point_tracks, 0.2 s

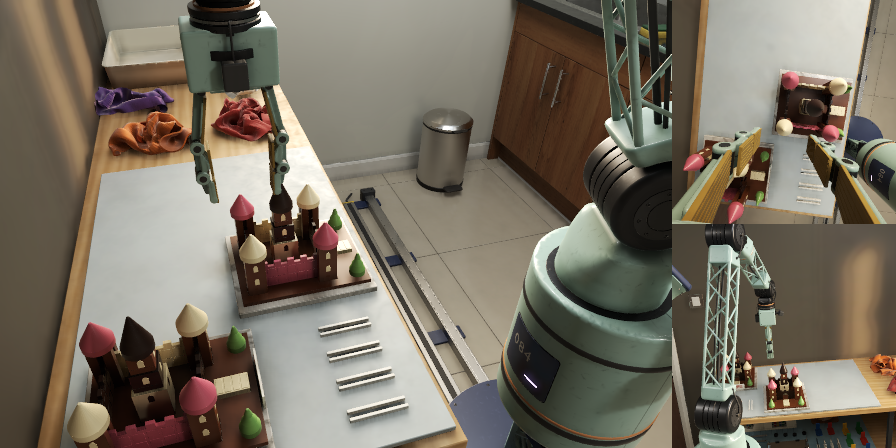R -143 -66 792, -1 80 60, 96 -15 23, 84. Base. Camera 1454, 0 -80 -60
0: (234.9, 108.0, 0.720)
1: (209.0, 184.9, 0.780)
2: (276.1, 175.9, 0.804)
base: (0.000, 0.000, 0.000)

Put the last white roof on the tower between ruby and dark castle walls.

0: (230.6, 82.4, 0.698)
1: (196.0, 165.1, 0.755)
2: (282.8, 153.5, 0.784)
